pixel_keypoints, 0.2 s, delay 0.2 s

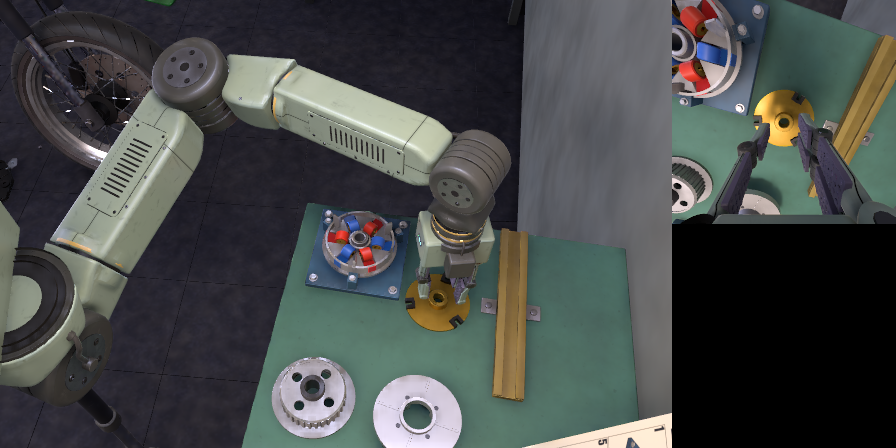R 147 86 896, 1 58 82, 100 -8 4, 36. Base. Camera 1694, -1 -58 -82

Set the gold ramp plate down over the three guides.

R615523507584597506623592506 B500500500
